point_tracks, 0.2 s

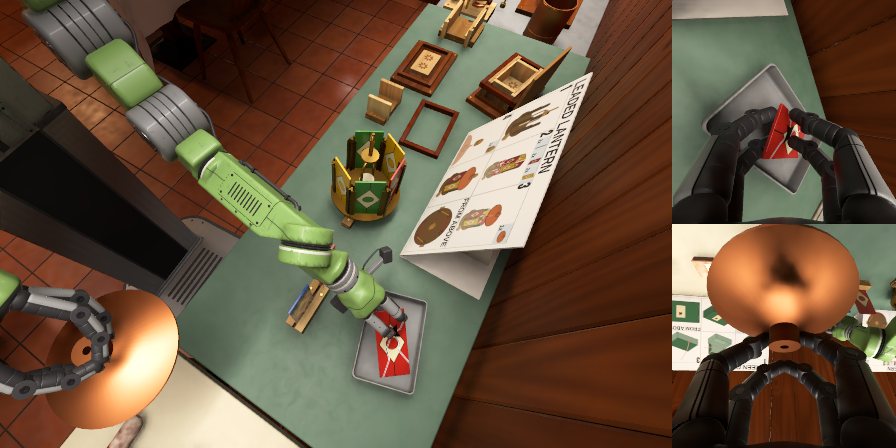R -273 147 359, 60 55 58, 39 -83 39, 25, tips 18 -20 146, 18 21 146, -18 5 145, -18 -5 145. L 107 183 622, 61 60 52, 36 37 -86, 12, tips 18 13 146, 18 -15 148, -18 -15 147, -18 12 146. Base. Camera 703, -1 -42 -91
0: (-47.7, 312.3, 0.290)
1: (76.3, 374.9, 0.351)
2: (103.9, 335.3, 0.368)
3: (0.018, -0.020, 0.146)
4: (0.018, 0.021, 0.146)
5: (-0.018, 0.005, 0.145)
6: (-0.018, -0.005, 0.145)
10: (354.7, 286.7, 0.559)
11: (394.9, 322.8, 0.608)
12: (386.4, 312.6, 0.635)
13: (0.018, 0.013, 0.146)
14: (0.018, -0.015, 0.148)
15: (-0.018, -0.015, 0.147)
16: (-0.018, 0.012, 0.146)
base: (0.000, 0.000, 0.000)

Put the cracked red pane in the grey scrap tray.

0: (-49.0, 311.7, 0.289)
1: (80.1, 367.7, 0.353)
2: (98.7, 341.2, 0.365)
3: (0.018, 0.012, 0.129)
4: (0.018, -0.024, 0.119)
5: (-0.018, -0.034, 0.114)
6: (-0.018, 0.034, 0.114)
10: (353.7, 279.6, 0.559)
11: (394.0, 316.3, 0.608)
12: (385.6, 306.5, 0.635)
16: (-0.018, 0.013, 0.147)
